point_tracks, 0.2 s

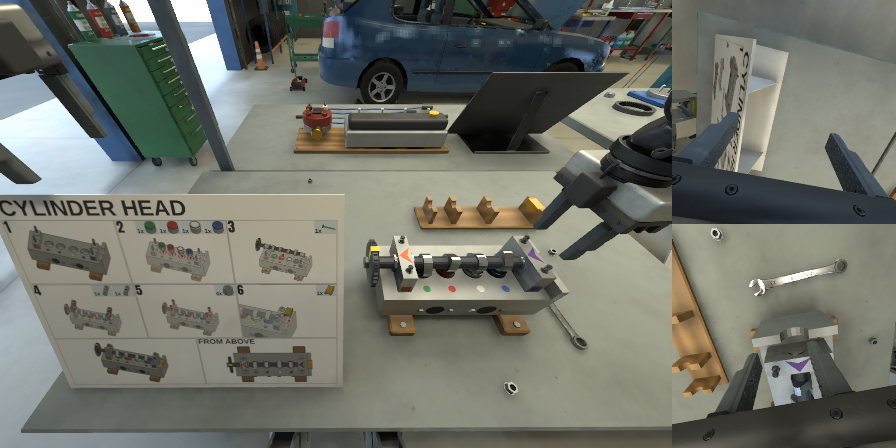R 351 21 355, -2 68 73, 6 73 -68, 51. L -330 -92 269, 0 68 73, 0 -73 68, 95. Base. Head 0 47. Camera 432, 0 -68 -73
0: (631.4, 172.0, 0.267)
1: (541.3, 220.0, 0.379)
2: (574.0, 254.6, 0.331)
10: (-74.0, 7.7, 0.181)
11: (94.6, 125.7, 0.308)
12: (13.0, 174.0, 0.229)
base: (0.000, 0.000, 0.000)
head: (0.000, 0.820)

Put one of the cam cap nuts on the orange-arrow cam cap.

0: (628.6, 179.2, 0.307)
1: (551.4, 225.0, 0.412)
2: (575.0, 246.5, 0.379)
10: (-70.6, 7.2, 0.182)
11: (96.1, 125.2, 0.308)
12: (14.9, 173.1, 0.230)
